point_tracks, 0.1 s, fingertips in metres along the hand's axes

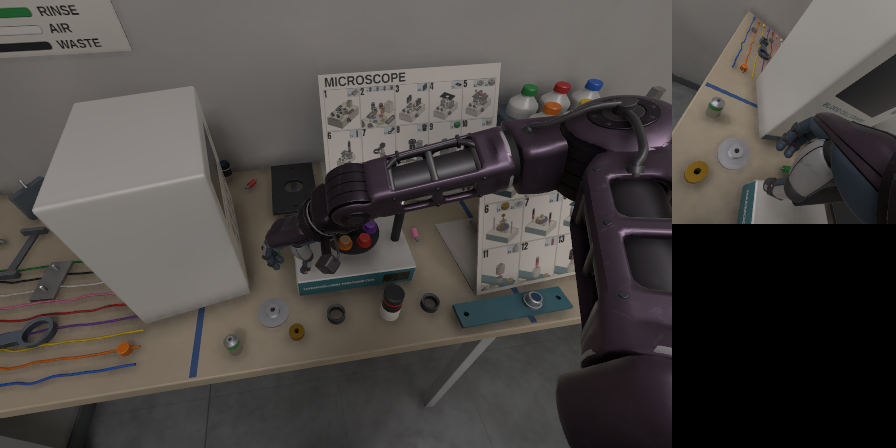R -76 69 536, 0 66 75, -96 -22 20, 33, tips 12 16 105, 20 62 105, 5 62 105, -8 34 55, -18 33 50. Base. Head -12 48. Camera 561, 0 -67 -74
0: (280.3, 215.5, 0.446)
1: (304.5, 268.1, 0.530)
2: (274.9, 260.3, 0.541)
3 thumb: (0.012, 0.016, 0.105)
4 index: (0.020, 0.062, 0.105)
5 middle: (0.005, 0.062, 0.105)
6 ring: (-0.008, 0.034, 0.055)
7 little: (-0.018, 0.033, 0.050)
base: (0.000, 0.000, 0.000)
head: (-0.208, 0.837)

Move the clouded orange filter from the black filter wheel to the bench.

0: (305.4, 189.1, 0.443)
1: (326.1, 246.3, 0.527)
2: (295.6, 239.9, 0.537)
6 ring: (-0.009, 0.034, 0.055)
